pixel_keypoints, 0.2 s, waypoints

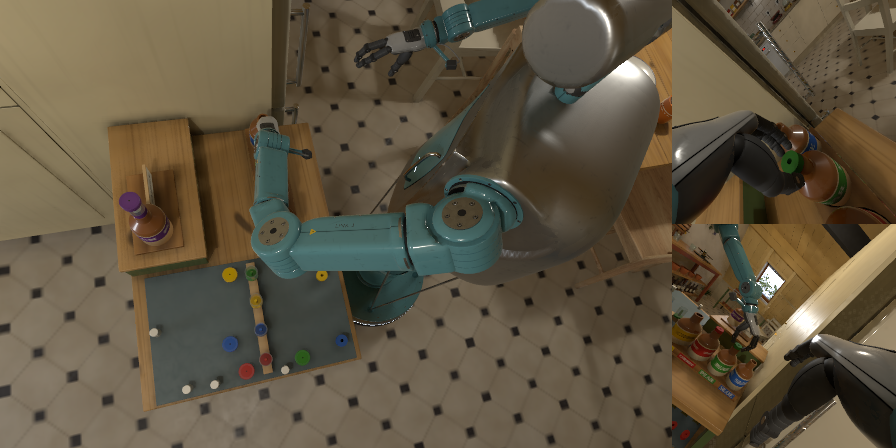R 106 -410 1085, -59 34 73, -78 0 -63, 96, tips 15 -12 123, 21 106 124, 4 106 125. L -180 -214 1118, -17 28 94, 20 95 -25, 38, tips 16 -20 124, 24 -73 125, 6 -72 126. Base. Camera 1194, 15 -30 -94

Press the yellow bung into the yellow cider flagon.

R572220500t500500500i500500500m500500500 L434344489436396489431361492t499507500i500492500m500492500
